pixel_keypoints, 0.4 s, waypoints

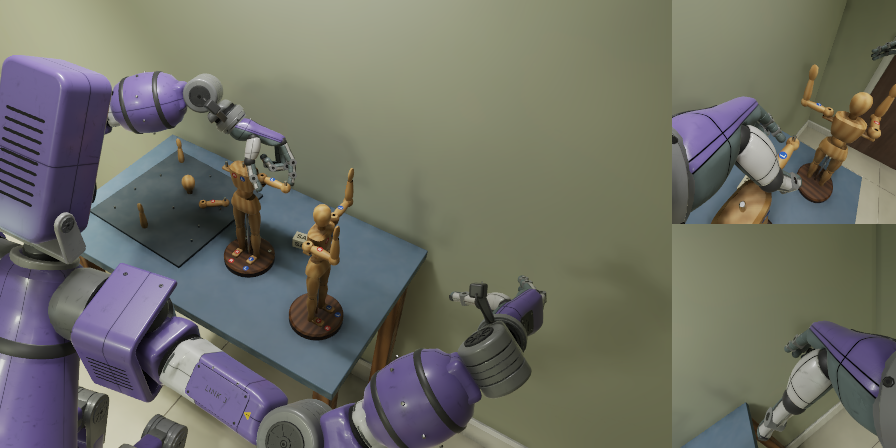R 244 105 948, -25 -17 95, 96 -15 23, 96, tips 15 -12 123, 21 106 124, 4 106 125, -13 107 122. L -124 -84 1216, 16 98 13, -94 19 -27, 33, tips 15 -14 125, 15 -80 125, 6 -43 74, -10 -40 66. Base. Camera 1094, 6 -70 -71

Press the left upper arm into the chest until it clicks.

R696633500i500500500r500500500 L426351496423444495451436497t500500500m500500500r500500500 B500500500
